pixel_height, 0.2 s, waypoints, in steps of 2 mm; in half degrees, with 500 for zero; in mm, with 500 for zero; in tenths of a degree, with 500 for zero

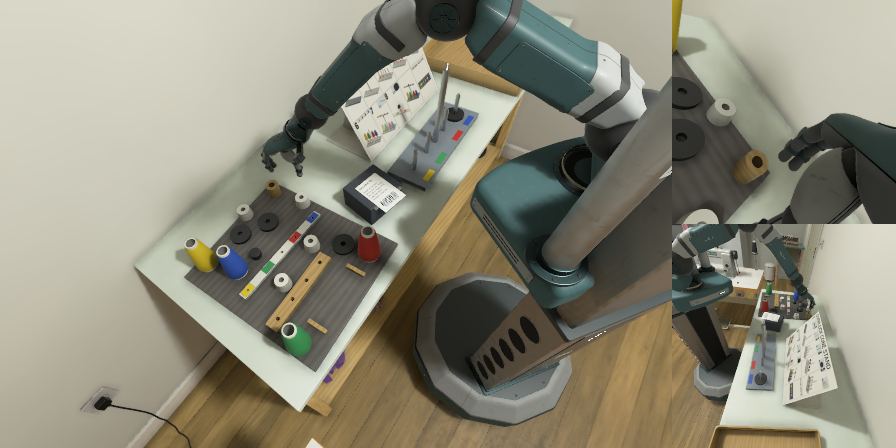R -223 719 654, 0 100 0, -93 0 36, 69, tips 15 5 124, 21 88 125, 4 89 125. Base. Camera 1636, -10 83 54, 99 11 0

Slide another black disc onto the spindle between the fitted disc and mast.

R279173458500497500501t500500500i500500499m500500500 B500500500
